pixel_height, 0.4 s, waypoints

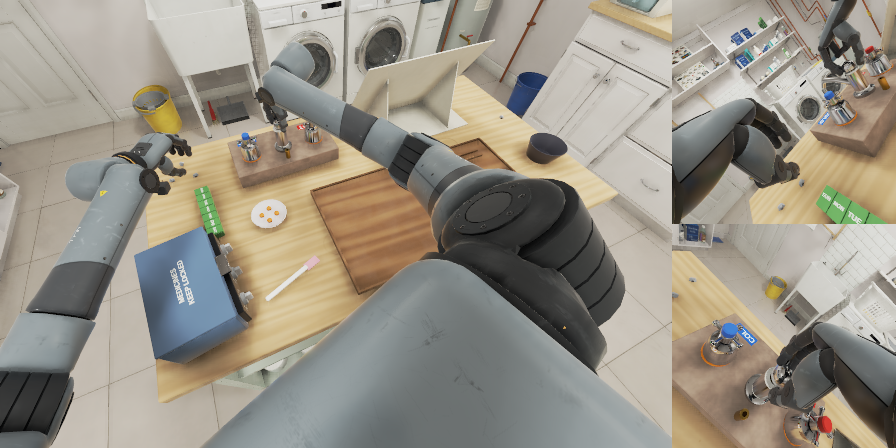R -166 493 677, -1 100 -1, -58 0 81, 33, tips 17 22 124, 26 71 125, 6 71 124, -13 40 65. L -389 485 510, 4 88 46, -8 47 -88, 32, tips 17 -23 124, 26 -71 125, 6 -71 124, -15 -71 121. Base. Head -40 57. Camera 634, 0 83 55, 100 0 0

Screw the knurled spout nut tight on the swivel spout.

R277121141501430502487t500506500i499494500m500490500r500501501 L181161148500500500501t500500500i500500500m500501500r500500500 B500500500
